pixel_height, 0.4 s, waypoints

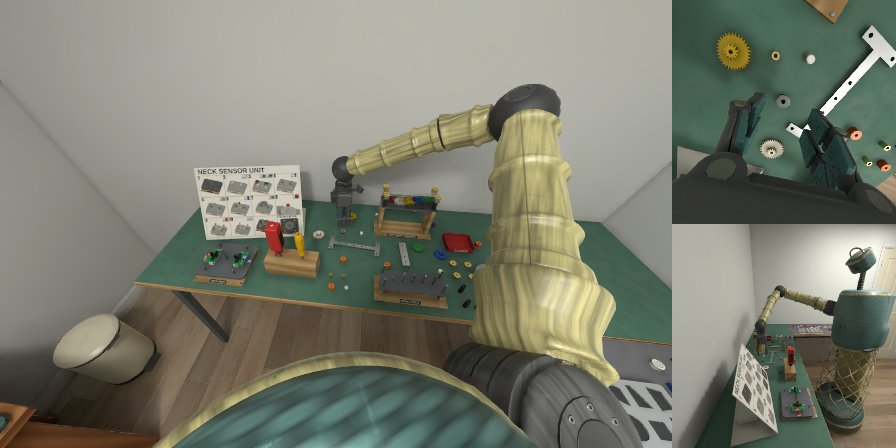R 28 637 697, 0 100 -2, 12 -2 -99, 57. Base. Head -24 44. Camera 725, 0 69 72, 100 0 0

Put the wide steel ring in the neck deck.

R343224043500499500500 B500500500
